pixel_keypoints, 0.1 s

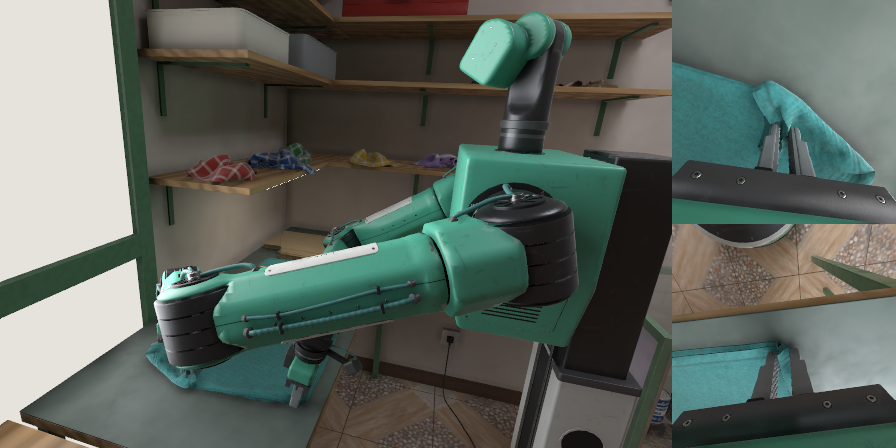R -81 363 781, -25 90 37, -24 31 -92, 14. L -337 328 853, -5 96 28, -99 -7 8, 11. Base. Camera 1387, 5 -96 -28

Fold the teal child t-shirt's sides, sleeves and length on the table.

R473690507463748503459762510 L349644501347712500357713501
